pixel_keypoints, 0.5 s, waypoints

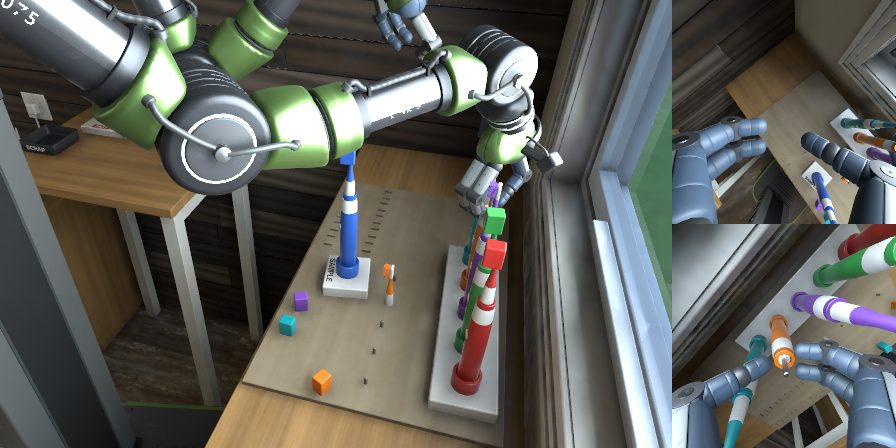R 226 -20 768, -8 84 54, -81 26 -52, 22, tips 0 -21 130, 12 18 131, -12 18 130. L 124 -281 842, 28 52 81, 52 62 -58, 33, tips 0 25 129, 12 -25 130, -12 -25 131. Base. Camera 623, 1 -80 -60

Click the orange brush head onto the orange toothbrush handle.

R675342479663453482643464478t500499500i500502500m500502500 L561147500585254498564231502t500500500i500500500m500500500 B500500500
